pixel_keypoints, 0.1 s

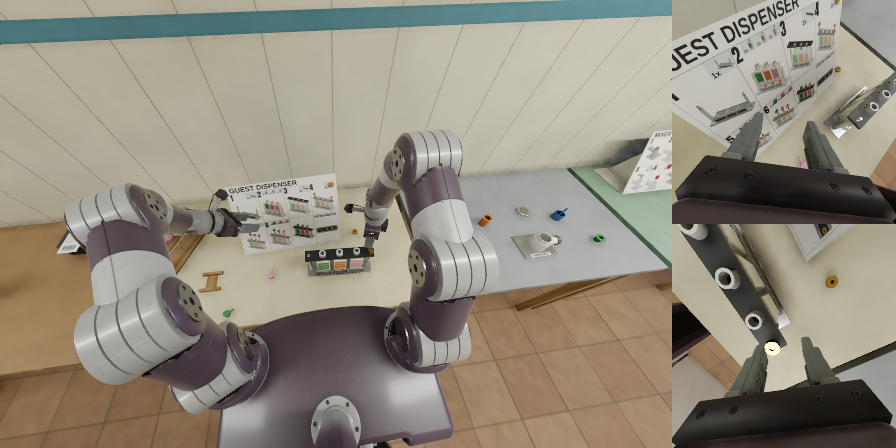R 122 52 812, 0 57 82, 22 -80 55, 48. L -301 -5 781, 46 0 89, 75 54 -39, 56. Base. Camera 1716, 0 -57 -82

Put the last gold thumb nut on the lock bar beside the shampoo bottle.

R535486511533527509529503510 L370499493409505500395490495 B500500500
